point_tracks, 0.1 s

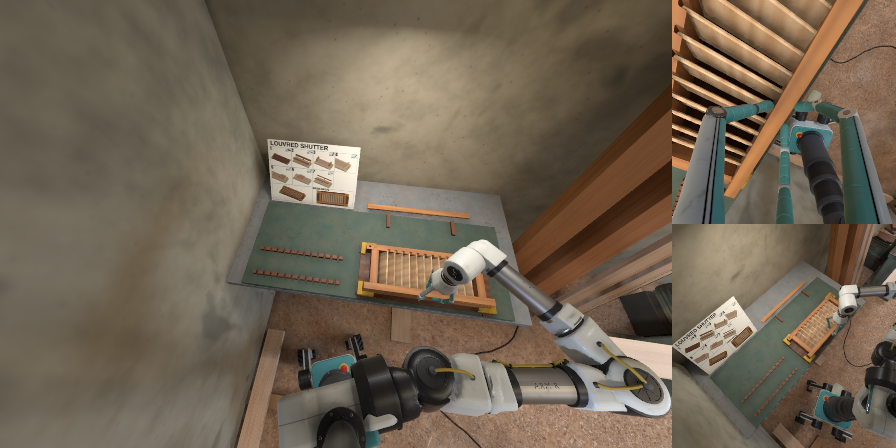R 348 265 901, 1 52 86, -14 85 -51, 36, tips 0 -26 201, 20 13 200, -20 13 200. Base. Camera 999, -1 -51 -86
0: (439.3, 284.0, 0.798)
1: (427.2, 286.2, 0.915)
2: (428.0, 301.1, 0.887)
3: (0.000, -0.026, 0.201)
4: (0.020, 0.013, 0.200)
5: (-0.020, 0.013, 0.200)
base: (0.000, 0.000, 0.000)

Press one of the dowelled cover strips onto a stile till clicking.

0: (441.1, 275.2, 0.791)
1: (428.6, 276.7, 0.912)
2: (429.7, 295.4, 0.876)
3: (0.000, -0.034, 0.200)
4: (0.031, 0.017, 0.199)
5: (-0.030, 0.017, 0.199)
